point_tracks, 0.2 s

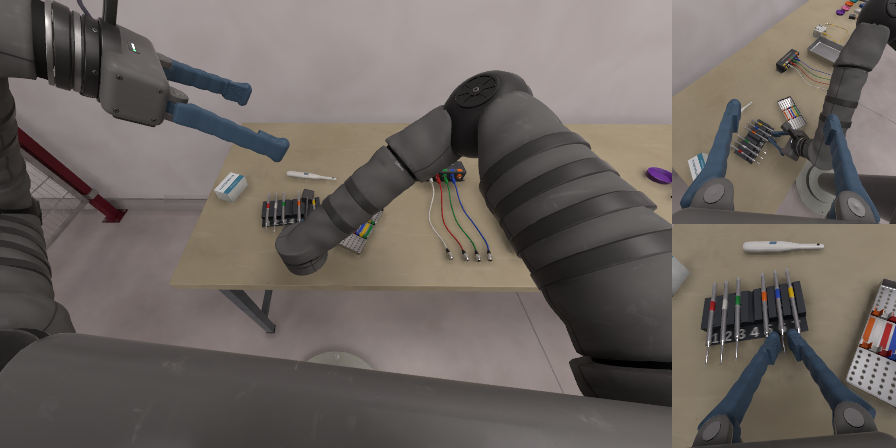R -82 3 671, -8 -17 98, 99 -9 7, 10. L -112 -151 333, 65 -2 76, 50 76 -41, 124. Camera 567, 0 -59 -81
0: (304.8, 232.5, 0.553)
1: (301.5, 224.4, 0.670)
2: (312.0, 223.5, 0.672)
10: (154.0, 81.0, 0.242)
11: (277.3, 149.8, 0.304)
12: (240.5, 91.9, 0.363)

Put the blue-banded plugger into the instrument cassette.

0: (304.8, 232.3, 0.554)
1: (301.6, 224.4, 0.671)
2: (312.0, 223.5, 0.673)
